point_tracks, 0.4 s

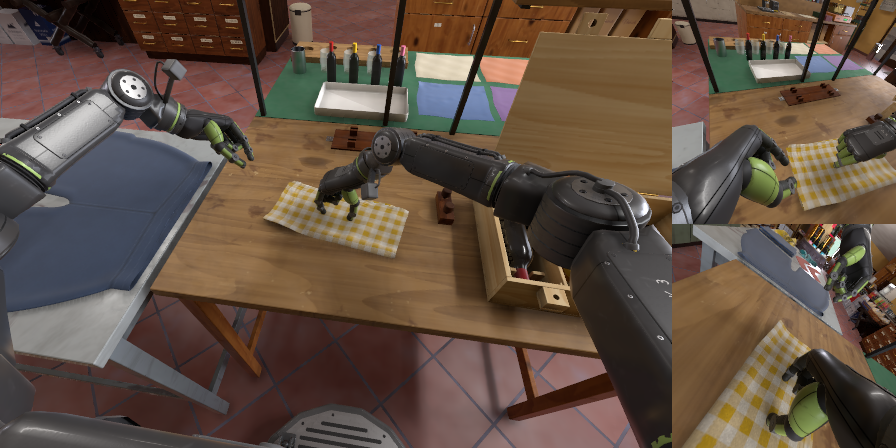R 1 -26 687, 0 65 76, -95 -24 20, 33, tips 15 14 124, 15 80 126, 6 44 75, -10 40 66, -21 39 60. L -197 -141 632, 59 73 35, -27 59 -76, 8, tips 15 -30 124, 15 -63 125, 6 -43 74, -10 -40 66, -21 -39 59. Base. Head 8 50. Camera 529, 0 -64 -77
0: (335.5, 171.7, 0.595)
1: (346.1, 214.4, 0.681)
2: (324.8, 209.2, 0.692)
3: (0.015, 0.014, 0.124)
4: (0.015, 0.080, 0.126)
5: (0.006, 0.044, 0.075)
6: (-0.010, 0.040, 0.066)
7: (-0.021, 0.039, 0.060)
10: (202.1, 109.6, 0.589)
11: (240.4, 160.4, 0.621)
12: (247.1, 154.9, 0.642)
13: (0.015, -0.030, 0.124)
14: (0.015, -0.063, 0.125)
15: (0.006, -0.043, 0.074)
16: (-0.010, -0.040, 0.066)
17: (-0.021, -0.039, 0.059)
base: (0.000, 0.000, 0.000)
head: (0.141, 0.873)

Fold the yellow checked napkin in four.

0: (335.4, 173.3, 0.598)
1: (345.9, 215.6, 0.684)
2: (324.8, 210.4, 0.695)
5: (0.006, 0.043, 0.074)
13: (0.016, -0.030, 0.124)
15: (0.006, -0.044, 0.073)
16: (-0.010, -0.041, 0.066)
17: (-0.021, -0.040, 0.059)
head: (0.142, 0.873)
